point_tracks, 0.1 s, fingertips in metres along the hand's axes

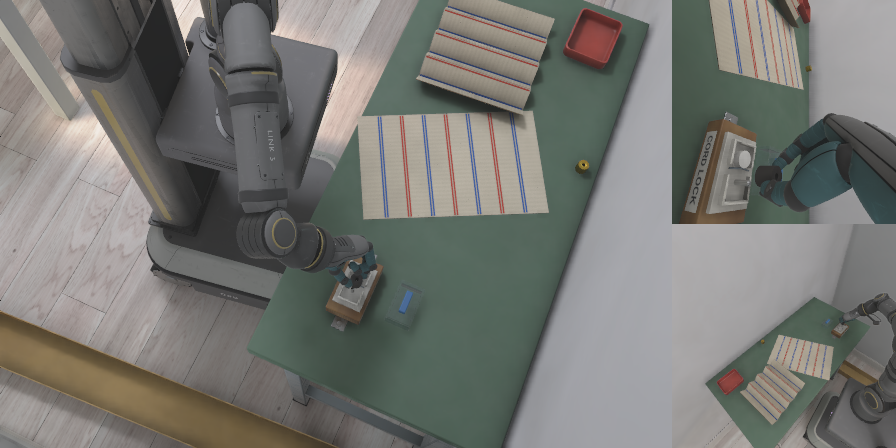R 32 82 1112, 19 66 73, 88 -44 18, 6, tips 13 25 104, 14 51 105, 5 37 60. Base. Camera 1150, 1 -35 -94
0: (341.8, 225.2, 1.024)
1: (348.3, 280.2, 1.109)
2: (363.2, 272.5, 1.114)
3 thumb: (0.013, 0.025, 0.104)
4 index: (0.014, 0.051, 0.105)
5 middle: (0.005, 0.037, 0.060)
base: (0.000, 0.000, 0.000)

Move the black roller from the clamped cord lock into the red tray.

0: (366.0, 196.7, 1.028)
1: (374.7, 252.1, 1.114)
2: (385.5, 245.7, 1.118)
3 thumb: (0.014, 0.039, 0.100)
4 index: (0.016, 0.038, 0.101)
5 middle: (0.005, 0.037, 0.057)
